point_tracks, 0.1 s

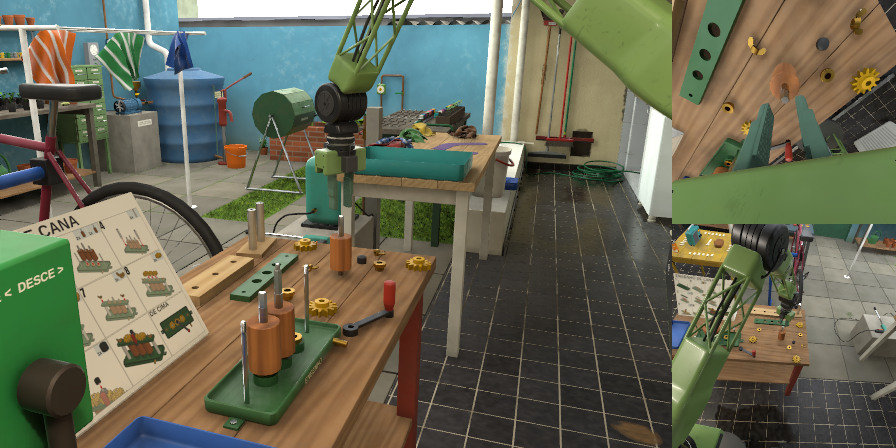R 10 -36 1359, 0 96 29, 82 -16 54, 30. Base. Camera 524, 0 -96 -29
0: (339.7, 156.1, 1.324)
1: (330.6, 209.0, 1.345)
2: (348.1, 205.8, 1.372)
base: (0.000, 0.000, 0.000)

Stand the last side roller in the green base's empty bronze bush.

0: (339.7, 157.1, 1.324)
1: (330.6, 209.9, 1.346)
2: (348.2, 206.8, 1.372)
